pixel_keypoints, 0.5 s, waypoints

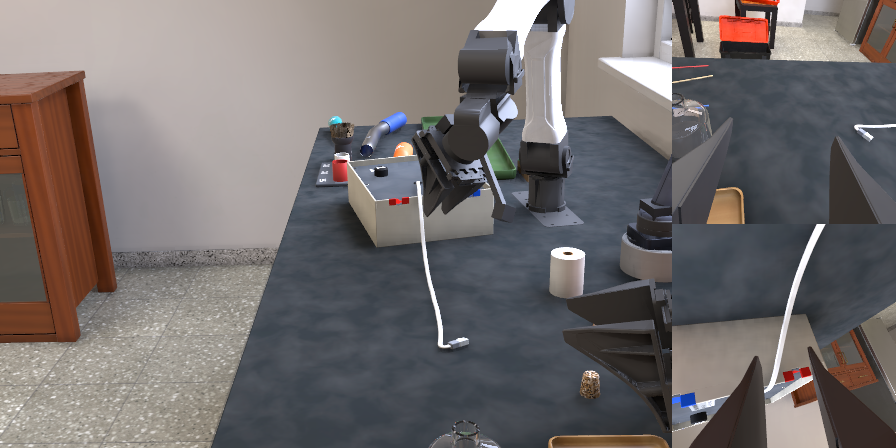R 157 -24 1201, -46 56 69, -79 10 -61, 36. L 231 90 748, -91 18 37, 31 -28 91, 75. Camera 478, -5 -94 -34

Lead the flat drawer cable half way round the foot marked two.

R631430533601493532575499534
